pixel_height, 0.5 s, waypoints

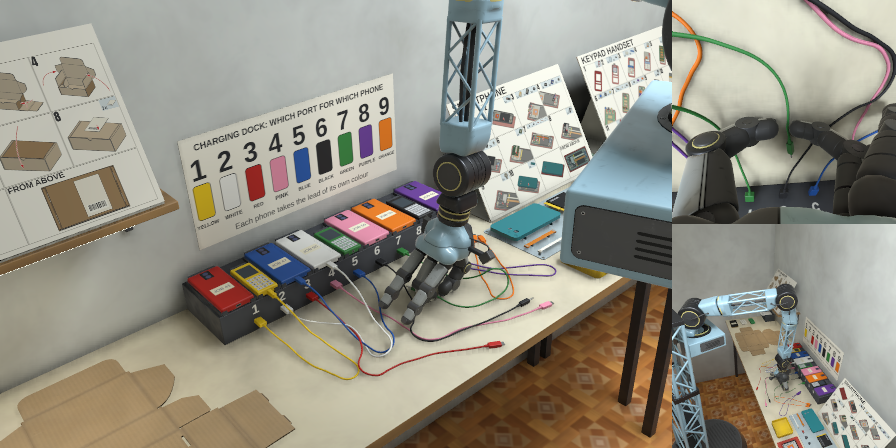R 142 815 1149, -17 98 -1, -74 -14 -66, 13, tips 0 -19 158, 30 124 157, 0 17 160, -30 124 157. Base. Camera 822, -4 48 88, 100 8 0

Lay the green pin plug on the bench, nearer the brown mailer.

R434287023500500500499t500500500i500500500m500499500r500501500
